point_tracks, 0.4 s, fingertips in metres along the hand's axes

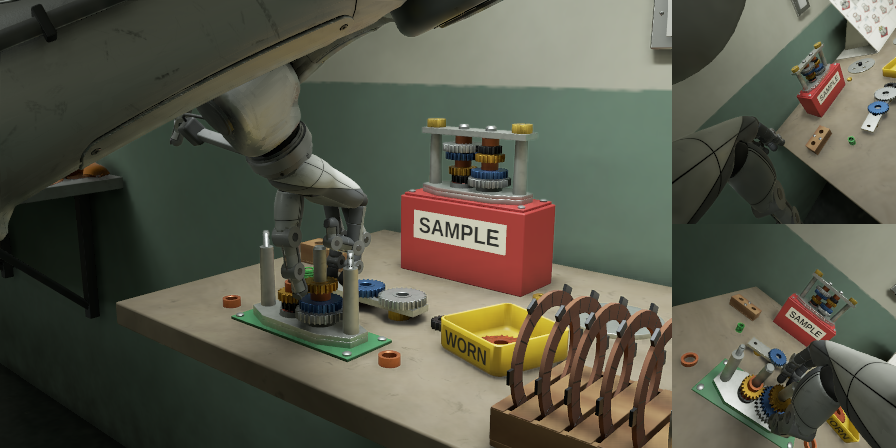R -19 57 800, 1 97 22, 70 -17 70, 44, tips 14 21 134, 26 81 136, 6 82 135, -11 45 65. L -164 -126 1058, 1 97 22, -92 10 -38, 104, tips 9 10 133, 25 -112 135, 6 -113 135, -11 -113 131. Camera 303, -1 -97 -23
0: (315.7, 165.6, 0.773)
1: (295.7, 283.1, 0.778)
2: (338.2, 270.1, 0.822)
3 thumb: (0.014, 0.021, 0.134)
4 index: (0.026, 0.081, 0.136)
5 middle: (0.006, 0.082, 0.135)
6 ring: (-0.011, 0.045, 0.065)
10: (215.3, 47.2, 1.031)
11: (175.7, 136.4, 1.034)
12: (261.0, 131.8, 1.081)
13 thumb: (0.009, 0.010, 0.133)
14 index: (0.025, -0.112, 0.135)
15 middle: (0.006, -0.113, 0.135)
16 ring: (-0.011, -0.113, 0.131)

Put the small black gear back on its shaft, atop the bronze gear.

0: (315.2, 131.9, 0.766)
1: (294.9, 250.7, 0.770)
2: (338.0, 239.3, 0.815)
3 thumb: (0.014, 0.020, 0.134)
5 middle: (0.006, 0.081, 0.135)
6 ring: (-0.011, 0.044, 0.071)
10: (215.2, 47.2, 1.031)
11: (175.7, 136.4, 1.034)
12: (261.0, 131.7, 1.081)
